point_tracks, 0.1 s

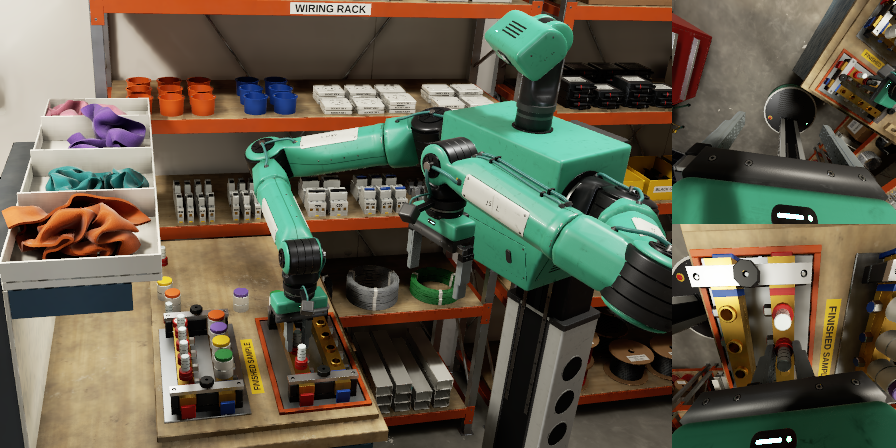R -83 253 1663, -6 90 43, -93 11 -36, 25. L 170 88 1339, -6 90 43, -55 -39 74, 110. Base. Camera 1039, 6 -90 -43
0: (298.3, 293.5, 1.611)
1: (306.0, 340.7, 1.671)
2: (285.9, 344.1, 1.654)
10: (442.8, 210.7, 1.288)
11: (410.8, 258.5, 1.387)
12: (460.2, 291.7, 1.291)
base: (0.000, 0.000, 0.000)

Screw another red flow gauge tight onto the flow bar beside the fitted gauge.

0: (298.2, 293.4, 1.611)
1: (301.2, 342.9, 1.662)
2: (291.6, 341.9, 1.663)
10: (443.0, 210.7, 1.288)
11: (411.0, 258.5, 1.387)
12: (460.4, 291.7, 1.291)
